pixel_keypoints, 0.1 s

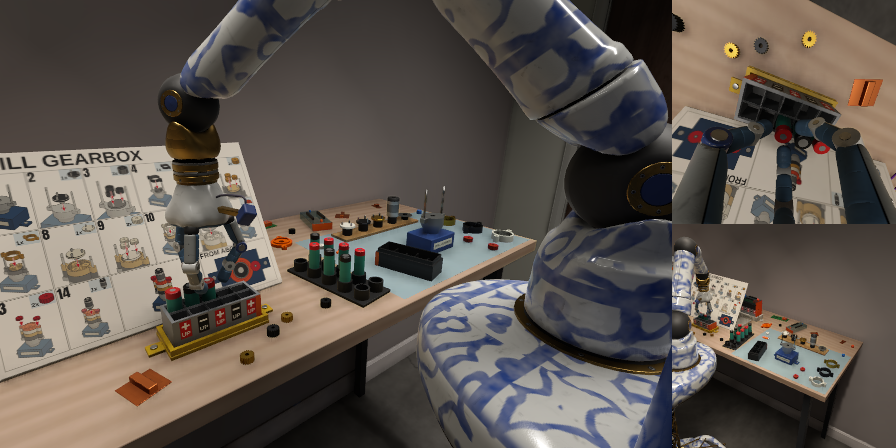R -198 81 542, -2 95 31, -86 14 -49, 30, tips 0 -23 146, 20 12 146, -20 11 146. Base. Camera 332, 2 -95 -30

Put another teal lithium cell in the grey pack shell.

R363445490388555493352566488t500500500i500500500m500500500 B500500500
